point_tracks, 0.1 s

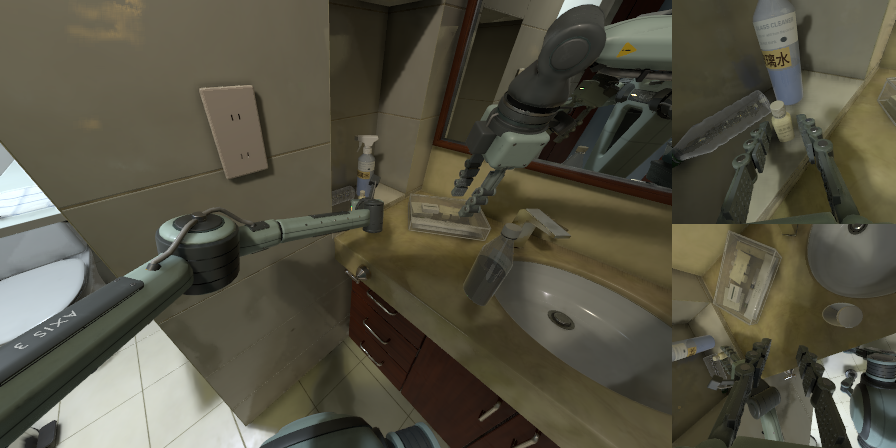R 250 -50 434, 3 56 83, -2 83 -56, 40. L 86 -70 745, 1 -21 98, 100 1 -1, 40. Camera 1117, 0 -81 -59
0: (499.6, 144.5, 0.334)
1: (459.4, 185.6, 0.450)
2: (468.7, 209.5, 0.417)
10: (365.3, 207.3, 0.628)
11: (369.9, 202.2, 0.745)
12: (351.8, 202.1, 0.746)

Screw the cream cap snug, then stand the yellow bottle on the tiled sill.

0: (499.5, 144.5, 0.334)
1: (459.4, 185.7, 0.451)
2: (468.7, 209.5, 0.417)
10: (365.4, 207.0, 0.625)
11: (370.1, 201.8, 0.742)
12: (351.9, 201.7, 0.743)
